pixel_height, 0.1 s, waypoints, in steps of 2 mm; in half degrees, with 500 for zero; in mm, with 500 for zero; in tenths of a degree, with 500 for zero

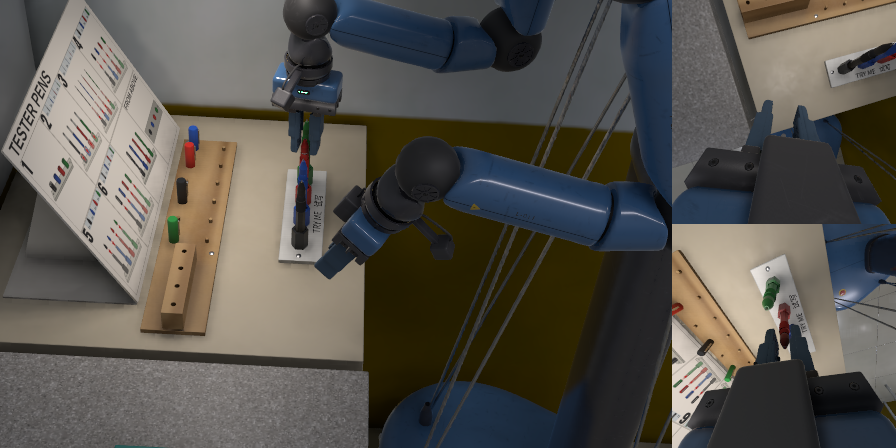R -2 959 1282, 0 100 -1, 98 0 -21, 19. L 41 939 1007, -44 87 23, 46 0 89, 30. Base. Camera 1943, 3 66 75, 100 -5 0

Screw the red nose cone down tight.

R303141493500442500500 L333257502 B500500500
